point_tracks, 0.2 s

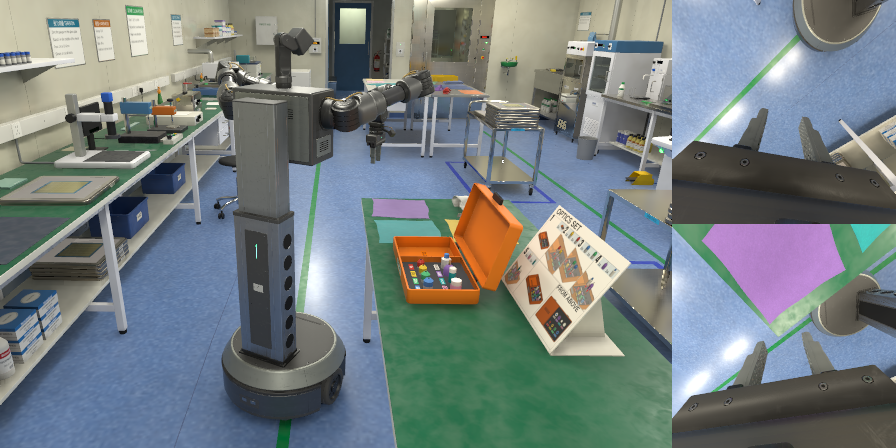R 182 -296 2357, -1 93 36, -45 32 -83, 49. L -298 -366 2546, -1 93 36, -82 20 -54, 44. Base. Camera 784, 1 -93 -36
0: (375.5, 132.6, 2.314)
1: (377.5, 157.0, 2.386)
2: (371.6, 160.2, 2.328)
10: (274.1, 125.0, 2.503)
11: (269.2, 150.0, 2.529)
12: (280.6, 148.4, 2.563)
base: (0.000, 0.000, 0.000)

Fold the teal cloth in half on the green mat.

0: (375.5, 132.6, 2.313)
1: (377.5, 157.0, 2.385)
2: (371.6, 160.2, 2.327)
10: (274.1, 124.9, 2.502)
11: (269.1, 149.9, 2.528)
12: (280.6, 148.3, 2.562)
base: (0.008, 0.000, -0.125)
